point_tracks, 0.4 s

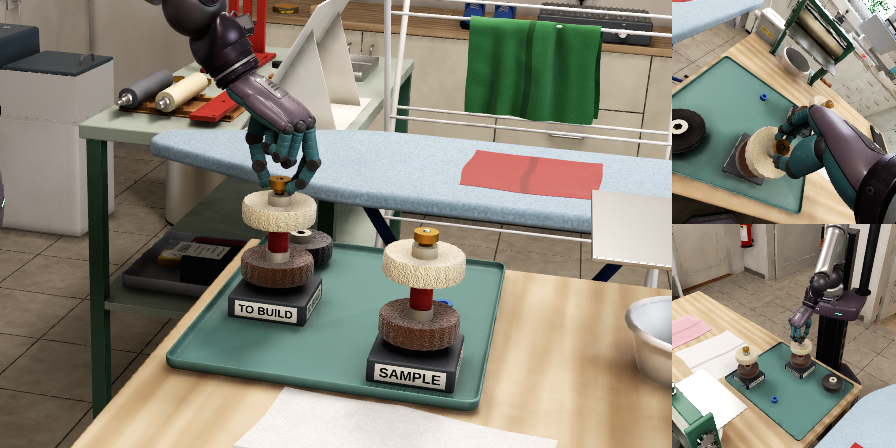R -68 -55 1385, -6 94 34, 96 15 -22, 19, tips 14 28 124, 25 61 125, 6 62 125, -10 42 56, -22 42 51. Camera 587, 5 -94 -33
0: (284.8, 83.9, 1.344)
1: (265.4, 176.4, 1.389)
2: (295.2, 180.6, 1.380)
3: (0.014, 0.028, 0.124)
4: (0.025, 0.061, 0.125)
5: (0.006, 0.062, 0.125)
6: (-0.010, 0.042, 0.056)
7: (-0.022, 0.042, 0.051)

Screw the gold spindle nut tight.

0: (284.4, 83.0, 1.346)
1: (277.4, 175.2, 1.396)
2: (283.8, 180.8, 1.374)
3: (0.018, 0.039, 0.121)
4: (0.022, 0.052, 0.123)
5: (0.006, 0.054, 0.122)
7: (-0.021, 0.041, 0.051)
